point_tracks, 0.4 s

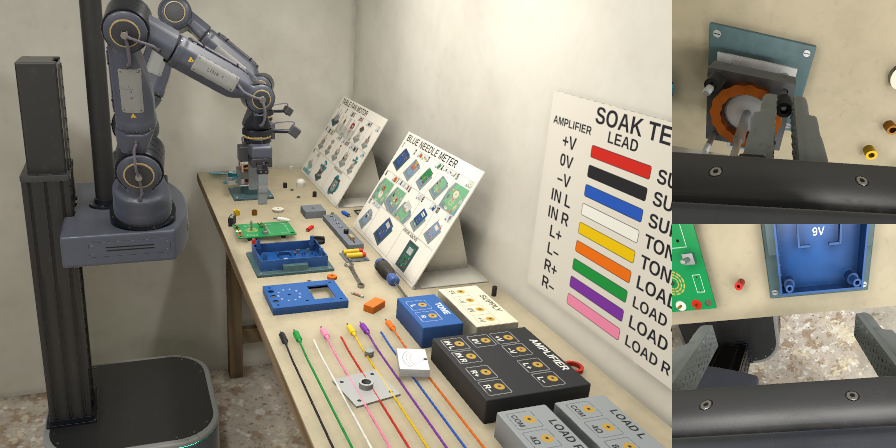R -185 -76 1621, -4 94 34, 29 33 -90, 110. L -227 -199 2104, -4 94 34, 41 33 -85, 11. Base. Camera 646, 3 -94 -34
0: (256.5, 140.6, 1.581)
1: (251.7, 182.9, 1.680)
2: (261.9, 198.9, 1.563)
10: (260.8, 119.2, 2.063)
11: (262.4, 159.4, 2.091)
12: (259.2, 156.9, 2.117)
base: (0.000, 0.000, 0.000)

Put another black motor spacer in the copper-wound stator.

0: (256.4, 140.6, 1.581)
1: (251.7, 182.9, 1.680)
2: (261.9, 198.9, 1.563)
10: (260.9, 124.4, 2.068)
11: (261.9, 163.9, 2.101)
12: (259.9, 162.3, 2.118)
